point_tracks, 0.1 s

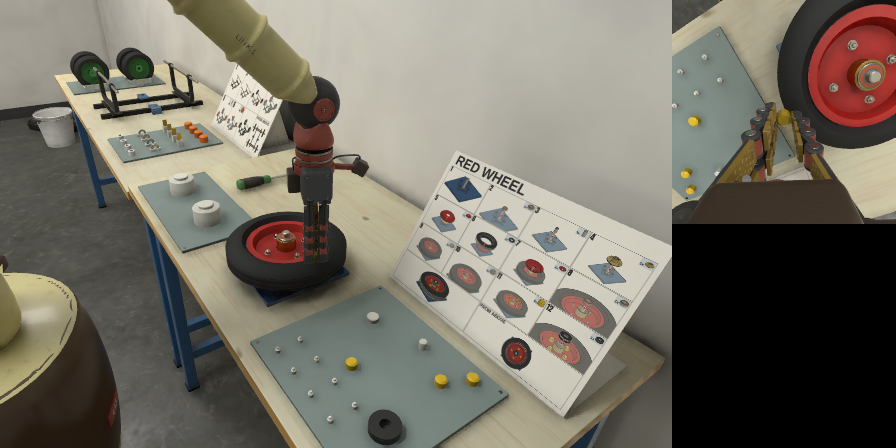R -40 47 879, -2 86 51, -17 -51 85, 19. Base. Camera 612, 3 -86 -52
0: (313.4, 190.8, 0.818)
1: (315.0, 253.4, 0.863)
2: (312.4, 242.1, 0.895)
base: (0.000, 0.000, 0.000)

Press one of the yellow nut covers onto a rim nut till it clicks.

0: (309.4, 173.9, 0.858)
1: (311.2, 233.1, 0.907)
2: (308.3, 225.2, 0.932)
